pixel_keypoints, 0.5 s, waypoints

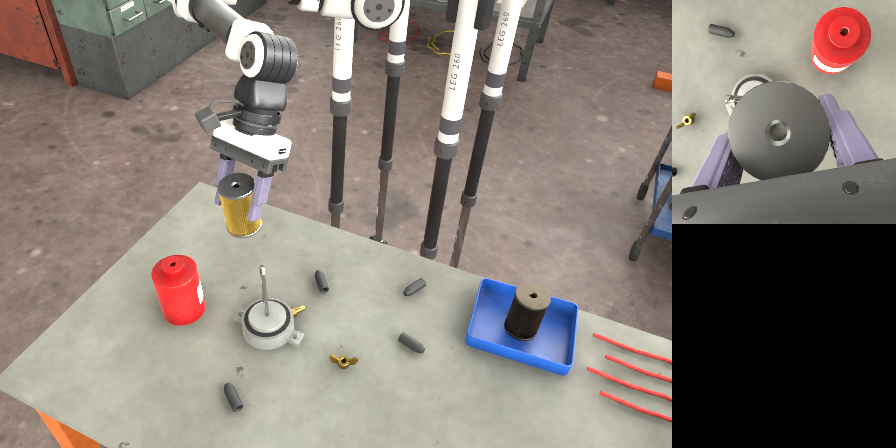R -150 -30 878, -25 90 35, -83 -39 40, 55. Camera 808, 2 -73 -68

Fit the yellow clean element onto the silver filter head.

R432400458440529456400512439
